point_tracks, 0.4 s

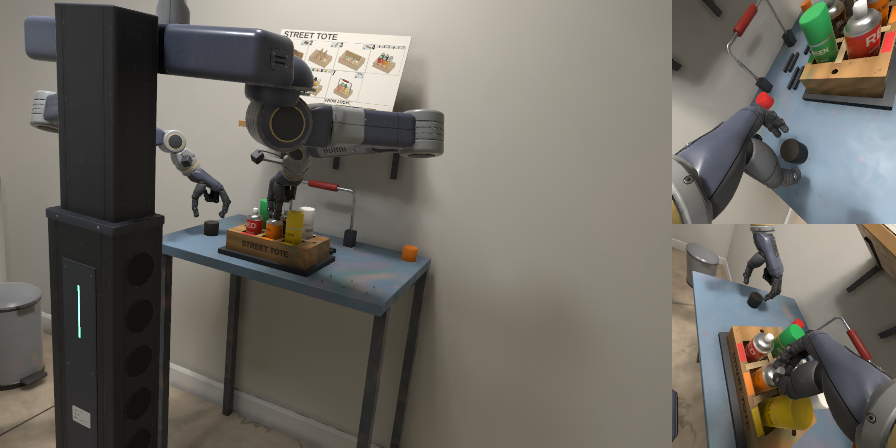R -159 -28 1354, -13 94 31, -36 -33 87, 3, tips 19 38 123, 26 57 126, 5 55 123, -10 42 56, -22 42 51. L -383 -33 1531, -11 96 25, -90 1 -43, 60, tips 15 -9 124, 24 -84 125, 6 -84 125, -10 -40 66, -21 -39 59. Base. Camera 460, 11 -96 -25
0: (279.8, 168.7, 1.317)
1: (276.7, 213.8, 1.344)
2: (274.4, 211.1, 1.364)
3: (0.019, 0.038, 0.123)
4: (0.026, 0.057, 0.126)
5: (0.005, 0.055, 0.123)
6: (-0.010, 0.042, 0.056)
7: (-0.022, 0.042, 0.051)
10: (210.2, 172.9, 1.502)
11: (194.9, 212.0, 1.514)
12: (221.6, 212.0, 1.549)
13: (0.015, -0.009, 0.124)
14: (0.024, -0.084, 0.125)
15: (0.006, -0.084, 0.125)
16: (-0.010, -0.040, 0.066)
17: (-0.021, -0.039, 0.059)
base: (0.000, 0.000, 0.000)

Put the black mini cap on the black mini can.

0: (279.3, 170.3, 1.320)
1: (276.1, 215.3, 1.346)
2: (274.2, 213.0, 1.364)
3: (0.018, 0.037, 0.123)
4: (0.026, 0.058, 0.126)
5: (0.006, 0.056, 0.123)
6: (-0.011, 0.043, 0.056)
7: (-0.021, 0.041, 0.051)
10: (212.7, 182.5, 1.522)
11: (199.4, 221.1, 1.537)
12: (222.0, 220.9, 1.566)
13: (0.015, -0.015, 0.124)
14: (0.024, -0.079, 0.125)
15: (0.006, -0.079, 0.125)
